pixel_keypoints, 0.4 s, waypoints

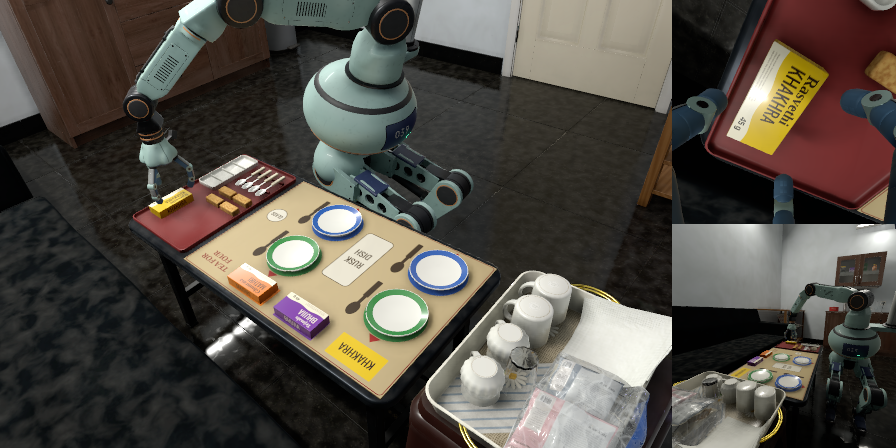R -460 -101 1389, 7 78 62, 74 37 -56, 96, tips 0 -56 147, 48 28 147, -48 27 146. Base. Camera 1240, -8 -78 -62

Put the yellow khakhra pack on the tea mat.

R325408519325452519349475516t500500500i501501500m499500500 B500500500
